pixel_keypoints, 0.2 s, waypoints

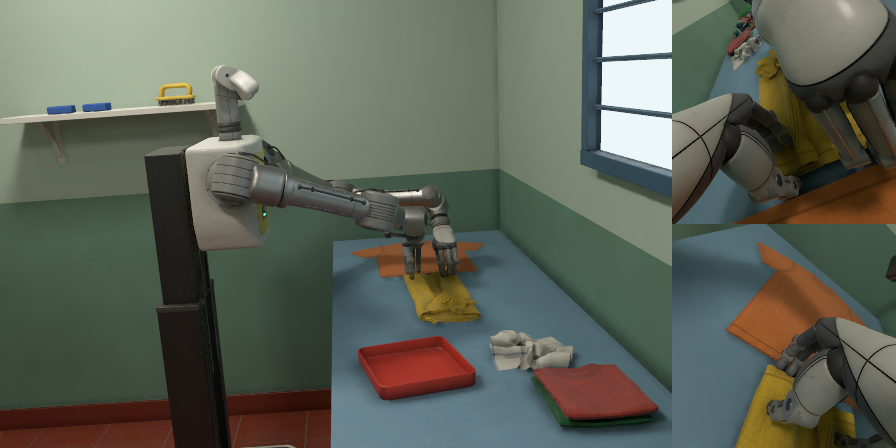R 248 162 2193, 7 98 21, 6 -21 98, 41, tips 14 22 134, 25 80 136, 7 80 135, -12 80 131. L 356 154 2194, 7 98 18, -11 -17 98, 41, tips 14 -22 134, 25 -79 136, 6 -79 135, -11 -80 131. Base. Camera 1482, -7 -97 -22

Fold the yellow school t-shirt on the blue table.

R571522501573579499573569503t500500500i500500500m500500500r500500500 L603518501603567503608575498t500500500i500500500m500500500r500500500 B500500500
